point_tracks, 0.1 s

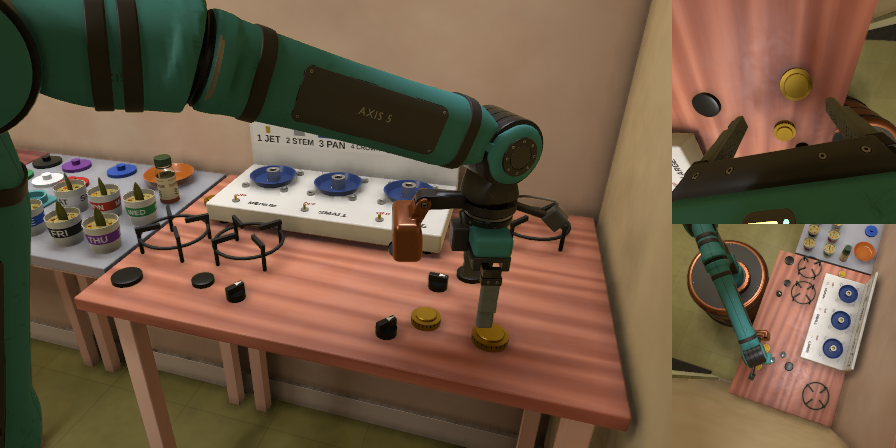R 202 98 758, 2 87 48, -6 48 -87, 110. Camera 522, -2 -88 -48
0: (485.9, 217.7, 0.700)
1: (468.3, 266.0, 0.815)
2: (484.3, 320.3, 0.701)

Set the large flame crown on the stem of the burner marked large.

0: (504.1, 239.1, 0.687)
1: (484.8, 285.5, 0.801)
2: (502.2, 343.8, 0.688)
